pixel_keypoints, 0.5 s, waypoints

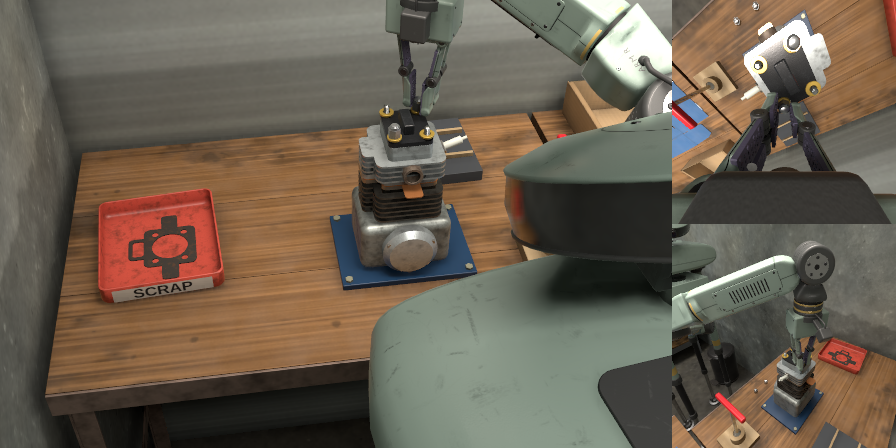R 109 -169 1102, 1 75 66, -92 -24 29, 14. Base. Camera 846, -2 -75 -66

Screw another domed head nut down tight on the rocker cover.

R587179500590308501576302499 B500500500
